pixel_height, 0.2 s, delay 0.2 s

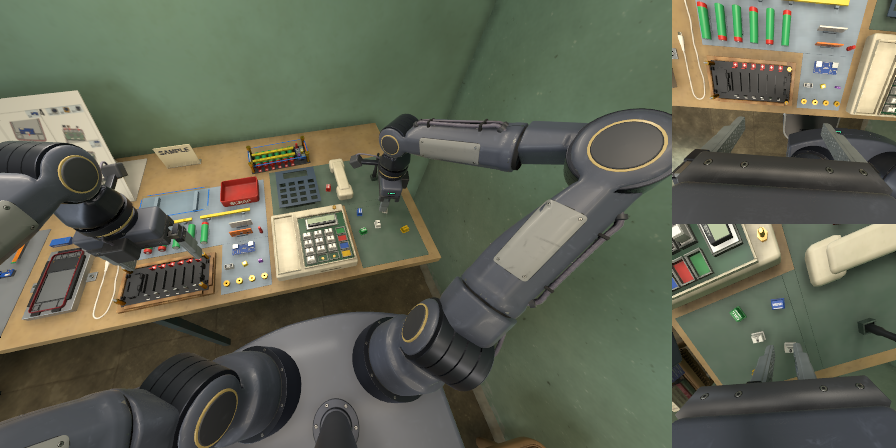R 132 555 428, 0 100 0, 5 0 100, 26. L -326 428 199, 0 100 0, 98 0 20, 110. Base. Head -12 57. Camera 606, 0 84 54, 100 0 0

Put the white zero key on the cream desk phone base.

R386201038500511500500 L162257178500500500500 B500500500
